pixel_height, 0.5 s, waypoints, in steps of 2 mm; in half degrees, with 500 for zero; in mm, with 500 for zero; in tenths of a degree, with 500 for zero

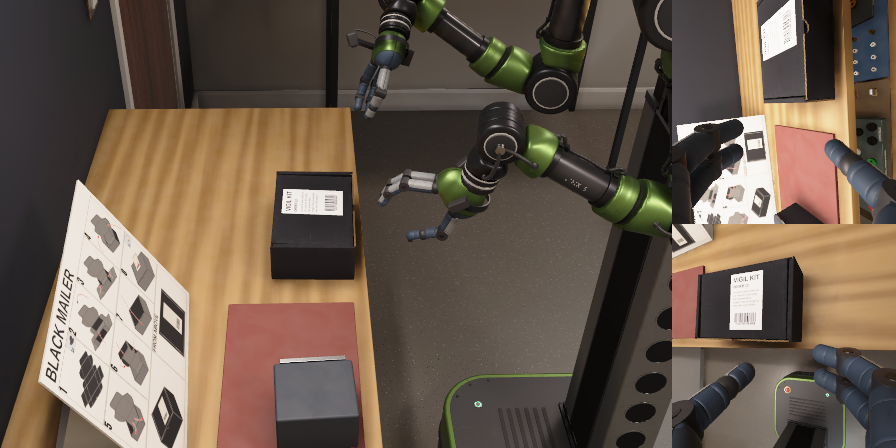R 72 872 1459, -33 88 -35, -12 33 94, 50, tips 0 -34 145, 12 33 147, -12 33 147. L 121 897 1157, -79 58 20, 56 82 -15, 70, tips 0 44 146, 12 -43 147, -12 -42 146. Base. Camera 1974, 1 62 78, 100 -1 0

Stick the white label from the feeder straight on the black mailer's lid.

R371102552500500503501t500500500i500501500m500500500 L400215538500500500501t500500500i500500500m500500500 B500499500
